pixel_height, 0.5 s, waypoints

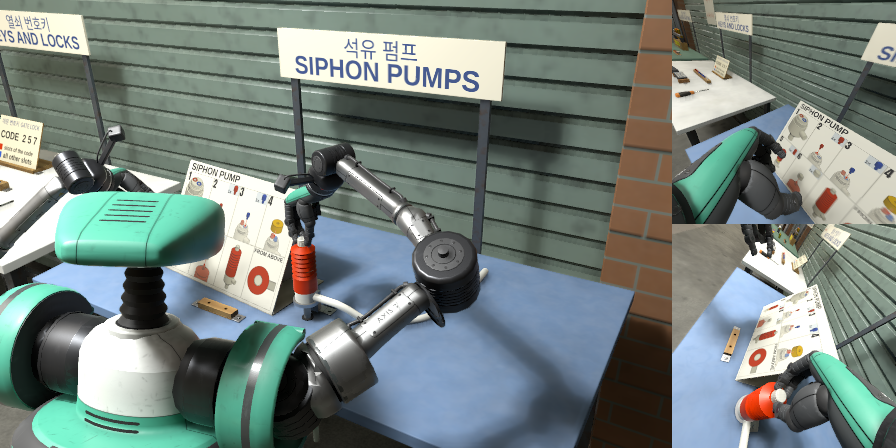R -92 591 1152, 1 100 -1, -59 1 81, 11, tips 14 33 124, 24 60 126, 6 57 125, -10 40 60, -21 39 54. L -408 524 1228, 63 71 32, 45 0 -89, 34, tips 15 -13 125, 15 -81 126, 6 -43 74, -10 -40 66, -21 -39 59. Base. Camera 786, -2 44 90, 100 4 0

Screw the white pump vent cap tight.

R301238195501629500489t503515495i498491497m500493497r500501497l500501497 L153198262500500500501t500500500i500500500m500500500r500500499l501500500 B500500500
